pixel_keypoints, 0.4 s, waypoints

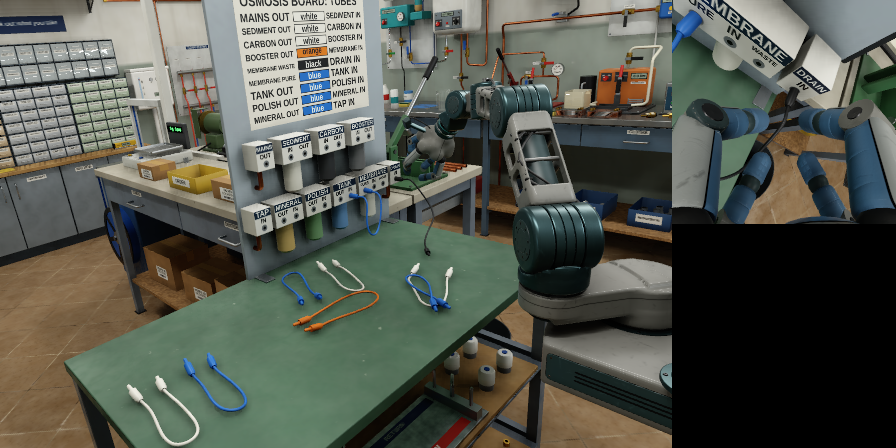R 234 -164 1408, -31 50 81, 83 -28 49, 45, tips 0 -32 157, 32 0 157, 0 32 158, -32 0 158. Base. Camera 538, -8 -94 -34

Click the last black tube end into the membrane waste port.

R595376483576427485585406488i500500499m500501500r500500500 B500500500
